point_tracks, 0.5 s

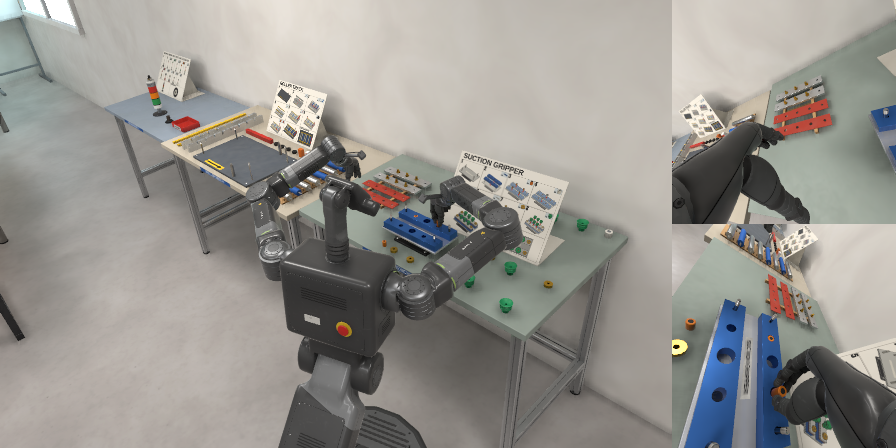R 377 -10 1967, 13 82 56, -21 -53 82, 9, tips 15 33 124, 24 56 125, 7 57 125, -10 42 56, -22 42 51. L 64 -161 2073, 11 83 55, -39 55 -74, 96, tips 15 12 123, 21 -106 124, 4 -106 125, -13 -107 122, -28 -104 102. Base. Camera 2066, -11 -83 -55
0: (437.0, 192.3, 1.900)
1: (439.2, 222.2, 1.955)
2: (436.3, 218.2, 1.979)
3: (0.015, 0.033, 0.124)
4: (0.024, 0.056, 0.125)
5: (0.007, 0.057, 0.125)
6: (-0.010, 0.042, 0.056)
7: (-0.022, 0.042, 0.051)
10: (348.7, 153.5, 2.007)
11: (345.9, 188.9, 2.030)
12: (357.0, 174.2, 2.116)
13: (0.015, 0.012, 0.123)
14: (0.021, -0.106, 0.124)
15: (0.004, -0.106, 0.125)
16: (-0.013, -0.107, 0.122)
17: (-0.028, -0.104, 0.102)
base: (0.000, 0.000, 0.000)

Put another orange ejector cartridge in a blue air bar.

0: (436.8, 193.8, 1.904)
1: (438.5, 223.0, 1.963)
2: (436.5, 220.1, 1.979)
3: (0.016, 0.042, 0.121)
4: (0.023, 0.053, 0.124)
5: (0.006, 0.053, 0.123)
6: (-0.011, 0.042, 0.056)
7: (-0.021, 0.042, 0.051)
10: (348.7, 153.6, 2.007)
11: (345.9, 188.9, 2.031)
12: (356.9, 174.2, 2.117)
